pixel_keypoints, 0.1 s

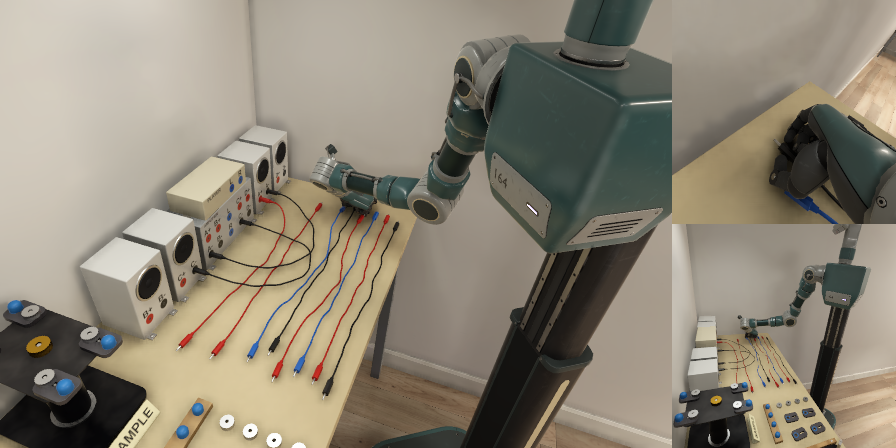R 64 -50 1367, -7 48 87, 100 0 8, 10, tips 18 29 106, 18 65 107, 7 44 74, -10 40 66, -21 39 59. Base. Camera 776, 4 -80 -60

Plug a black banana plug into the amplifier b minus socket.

R524445494512478494525478494t498499501i500501500m500500500r500500500l501501500 B500500500
